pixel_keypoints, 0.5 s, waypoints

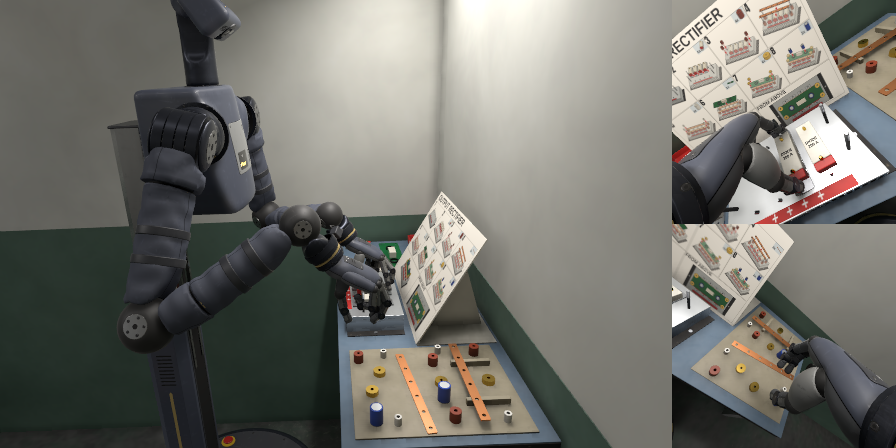R 48 176 861, 4 95 32, 100 -6 6, 33, tips 15 23 125, 24 71 125, 6 70 125, -10 40 66, -21 39 59. L 96 166 1211, 5 98 19, -100 5 3, 75, tips 15 -2 126, 23 -94 128, 6 -92 125, -10 -43 56, -22 -42 51. Base. Camera 1475, -4 -95 -32

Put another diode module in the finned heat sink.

R522549500508636500538633500t500499499i500500500m500500500r500500500l500500501 L532529501520594501549591502t500484500i500504500m500512499r500500500l501500500 B500500500
